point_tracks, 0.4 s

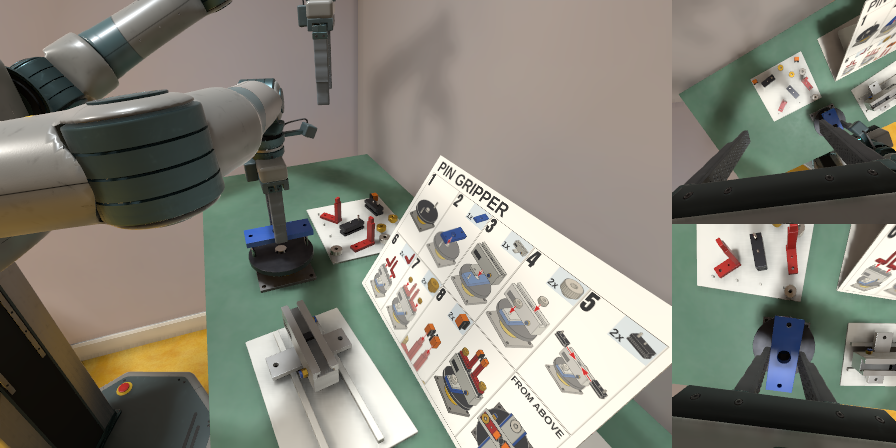R -120 10 742, 3 84 55, 31 51 -80, 49. L -24 -288 770, 3 84 55, -2 55 -84, 128. Base. Camera 519, -3 -84 -55
0: (269.6, 175.3, 0.677)
1: (274.4, 219.5, 0.770)
2: (280.4, 237.0, 0.715)
10: (321.2, 26.0, 0.705)
11: (322.2, 98.1, 0.708)
12: (325.6, 81.9, 0.832)
base: (0.000, 0.000, 0.000)

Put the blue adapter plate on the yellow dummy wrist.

0: (269.7, 176.2, 0.677)
1: (274.9, 221.4, 0.767)
2: (280.0, 236.3, 0.719)
10: (321.1, 25.9, 0.705)
11: (322.1, 98.1, 0.709)
12: (325.5, 81.9, 0.832)
